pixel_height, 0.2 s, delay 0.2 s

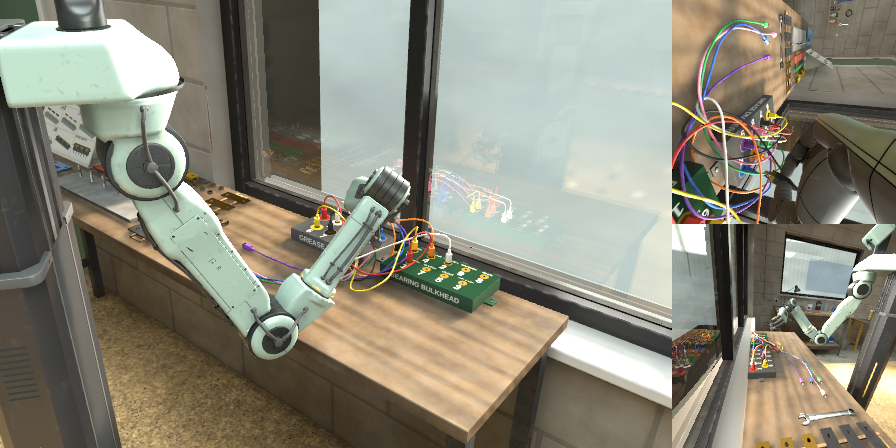R 103 584 1254, 49 60 63, -79 -1 62, 0, tips 23 41 129, 25 67 131, 8 54 77, -14 51 69. Base. Camera 742, 0 44 90, 100 0 0

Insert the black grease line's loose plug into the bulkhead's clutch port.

R415232127527478481499t501509496i502490494m500500498r500501497 B500500500
